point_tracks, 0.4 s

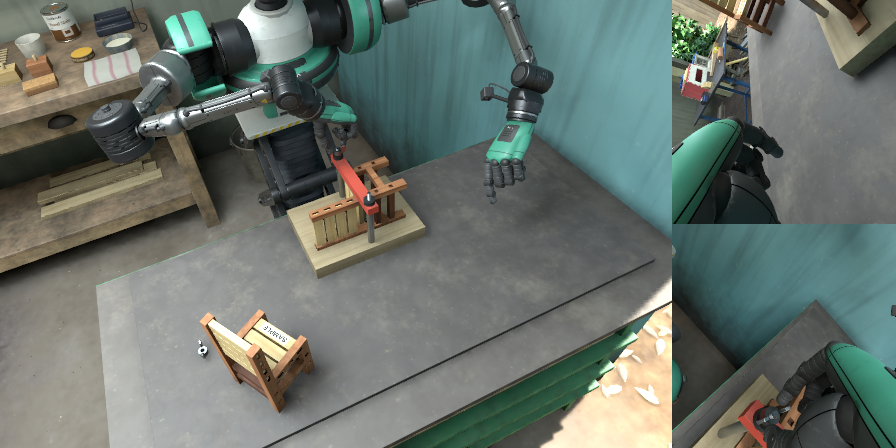R 2 -176 1019, 10 68 73, 78 -51 36, 10, tips 15 29 124, 15 64 125, 6 43 74, -10 40 66, -21 39 60. L 364 -80 977, 32 82 48, 77 -52 38, 55, tips 15 0 125, 15 -94 126, 6 -44 74, -10 -41 66, -21 -39 59. Base. Camera 843, -9 -67 -74
0: (329.6, 96.0, 0.932)
1: (330.4, 146.6, 1.014)
2: (341.0, 140.5, 1.024)
3: (0.015, 0.029, 0.124)
4: (0.015, 0.064, 0.125)
5: (0.006, 0.043, 0.074)
6: (-0.010, 0.040, 0.066)
7: (-0.021, 0.039, 0.060)
10: (497.3, 134.3, 0.920)
11: (516.7, 177.2, 0.991)
12: (494.8, 194.3, 0.963)
13: (0.015, 0.000, 0.125)
14: (0.015, -0.094, 0.126)
15: (0.006, -0.044, 0.074)
16: (-0.010, -0.041, 0.066)
17: (-0.021, -0.039, 0.059)
base: (0.000, 0.000, 0.000)

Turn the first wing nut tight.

0: (330.1, 98.3, 0.936)
1: (329.3, 145.3, 1.026)
2: (342.7, 145.1, 1.022)
3: (0.014, 0.029, 0.124)
4: (0.015, 0.065, 0.125)
5: (0.006, 0.043, 0.075)
6: (-0.010, 0.040, 0.065)
7: (-0.021, 0.039, 0.059)
10: (497.0, 134.2, 0.920)
11: (516.6, 177.0, 0.991)
12: (494.6, 194.2, 0.963)
16: (-0.010, -0.041, 0.065)
